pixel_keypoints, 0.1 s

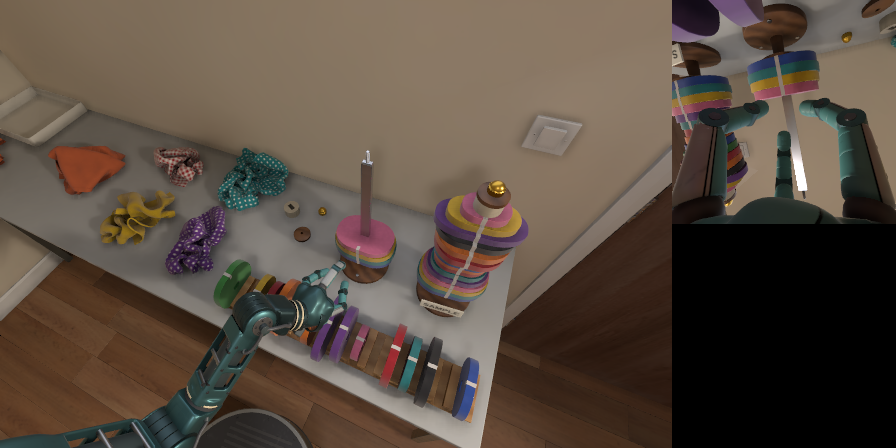R 1 122 774, 46 -43 77, -56 -82 -12, 43, tips 0 -30 152, 26 15 152, -25 15 153. Base. Camera 1692, -6 -57 -82

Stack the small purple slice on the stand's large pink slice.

R474641480508612488489578496t500500501i501500500m500500500 B500500500
